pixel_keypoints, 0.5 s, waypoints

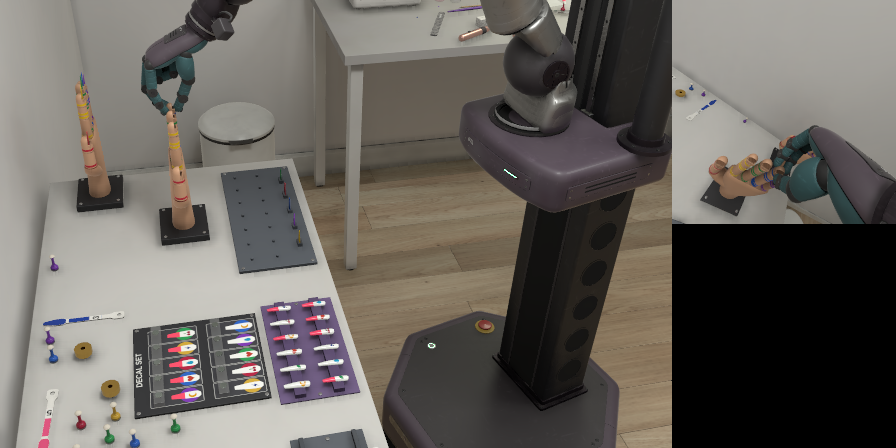R -275 -199 1340, -6 80 60, -99 4 -16, 6, tips 14 36 124, 24 57 125, 6 56 125, -10 41 57, -22 42 51. Base. Camera 1629, 1 -81 -58

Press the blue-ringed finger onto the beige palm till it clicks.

R330223501341323501328324501t502512496i498492497m500496498r500500500l501499500
